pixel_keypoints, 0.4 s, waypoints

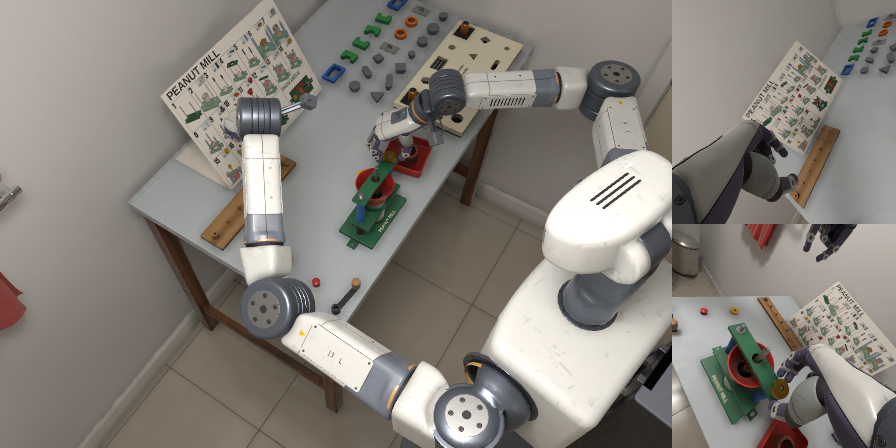R 124 -157 1375, 3 52 85, -99 -7 8, 35, tips 16 21 125, 23 72 126, 6 71 125, -10 40 66, -22 39 60. L -161 -162 1239, 2 53 85, 44 76 -48, 15, tips 15 -25 125, 15 -68 125, 6 -43 74, -10 -40 66, -21 -40 59. Base. Camera 1268, -2 -53 -85

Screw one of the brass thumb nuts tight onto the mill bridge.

R556344501564386509542405493t500500500i500500500m500500500r500500500l500500500 L414321500426393499417371502t500500500i499500500m500500500r500500500l500500500 B500500500
